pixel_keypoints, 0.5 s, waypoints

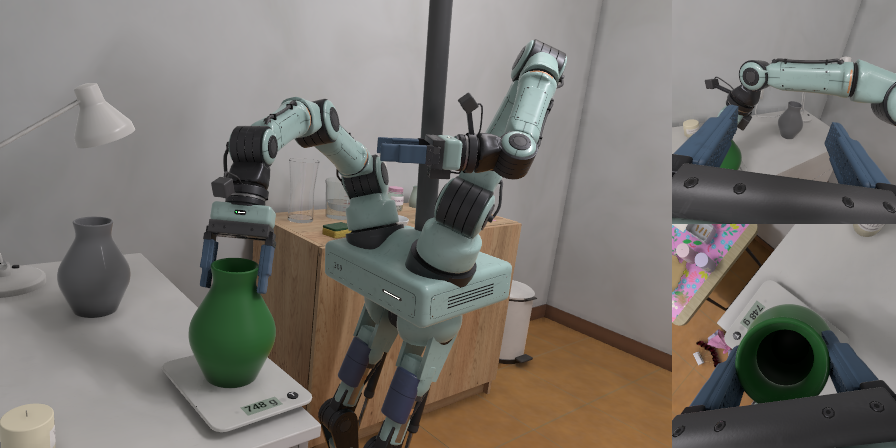R -159 92 865, -11 98 -18, -99 -10 7, 78. L 86 -131 963, -100 -5 0, 2 -25 97, 94. Camera 493, 8 -97 -24

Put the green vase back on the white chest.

R409450492427566493372557492 L617392500
